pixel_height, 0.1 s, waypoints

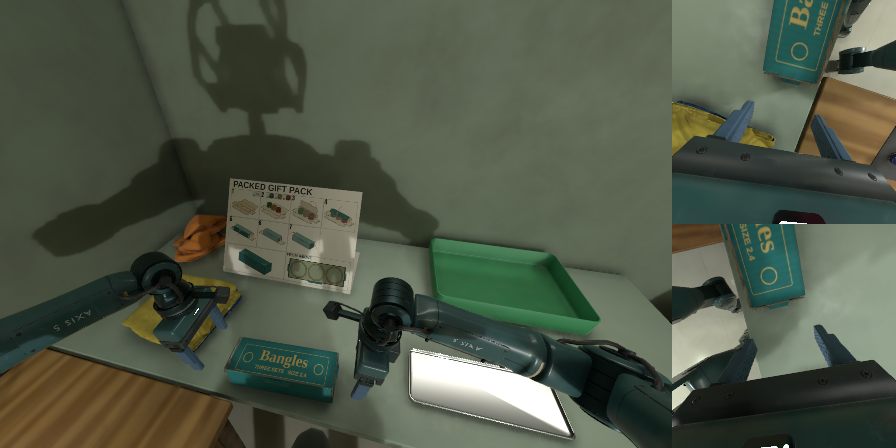R 47 517 248, -18 98 2, 17 1 99, 80. L -271 518 302, 17 98 -3, -16 0 -99, 80. Base. Head -5 34. Camera 597, 0 57 82, 100 0 0

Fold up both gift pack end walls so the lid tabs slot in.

R364364095503500516500 L202338094497500483500 B500500500
